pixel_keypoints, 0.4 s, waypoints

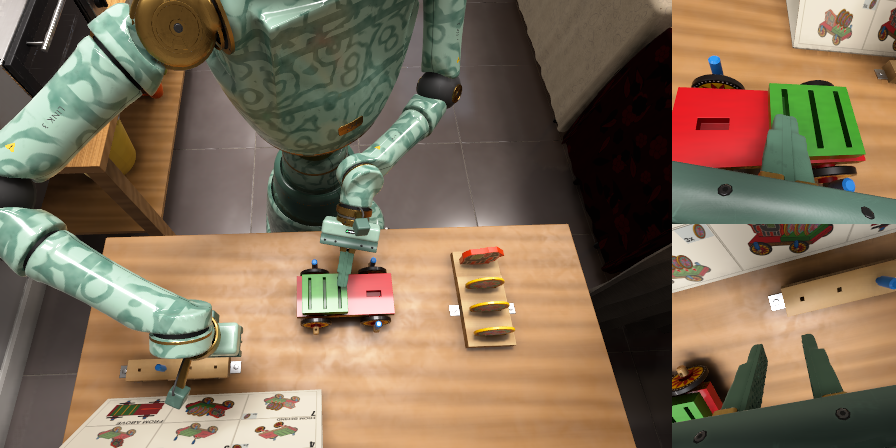R -209 225 730, -2 42 91, -100 1 -3, 34. L 14 113 823, -15 96 22, -98 -17 6, 0. Base. Camera 885, 1 -42 -91

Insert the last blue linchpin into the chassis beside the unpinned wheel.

R299691496344703497314703498 L515499508502582512512585512 B500500500
